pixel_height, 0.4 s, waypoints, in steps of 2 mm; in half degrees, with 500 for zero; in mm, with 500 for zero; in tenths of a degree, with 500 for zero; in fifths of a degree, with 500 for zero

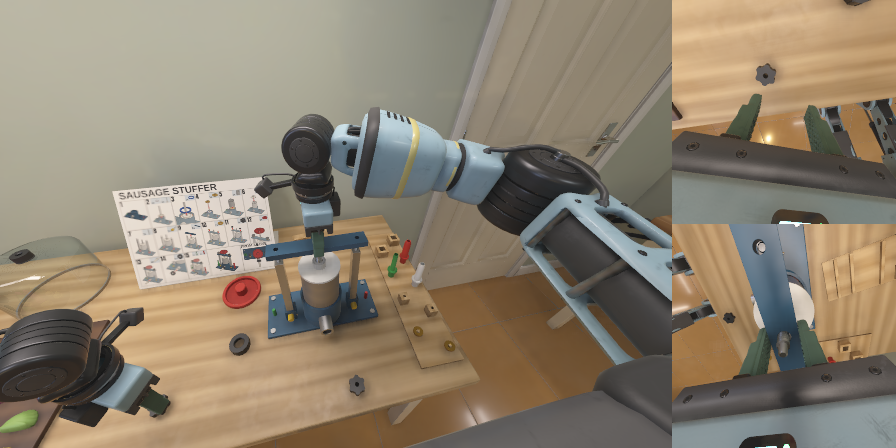R -39 330 330, 0 100 0, -21 0 98, 34. L -336 488 102, 0 100 -1, 98 0 -19, 54. Base. Head -12 40. Camera 1362, 0 64 77, 100 0 0

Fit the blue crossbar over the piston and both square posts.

R316245513500500500490 L143400437 B500500500 E499500
